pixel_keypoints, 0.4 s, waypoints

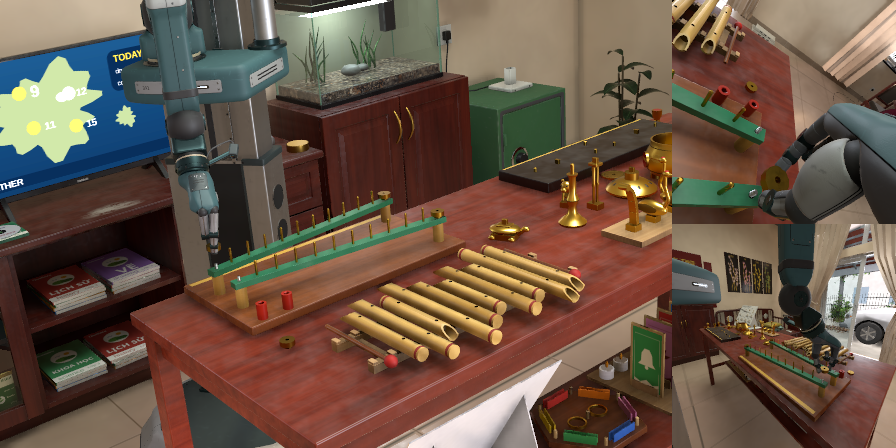R -232 38 1776, 10 93 35, 19 33 -92, 11, tips 15 29 124, 15 66 125, 6 45 63. Base. Camera 1551, -10 -93 -36

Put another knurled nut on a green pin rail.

R369451505377537502379543508t501509498i501490497m500500500 B500500500
